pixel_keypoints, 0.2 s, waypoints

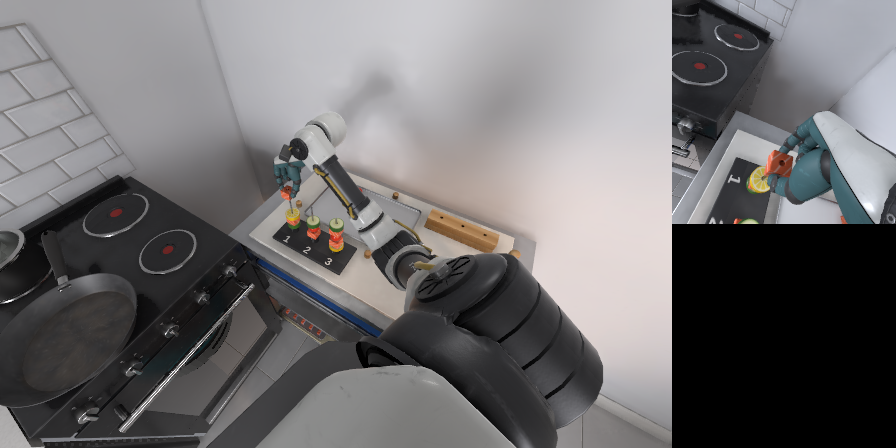R -136 -95 703, -12 75 65, -78 -48 40, 16, tips 16 24 124, 15 65 126, 7 44 66, -10 41 59, -21 41 54. Base. Head -43 50. Camera 689, 0 -63 -77

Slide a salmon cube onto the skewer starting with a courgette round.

R452396520454456522449452514t500506499i501495498m500500500r500500500l500500500 B500500500
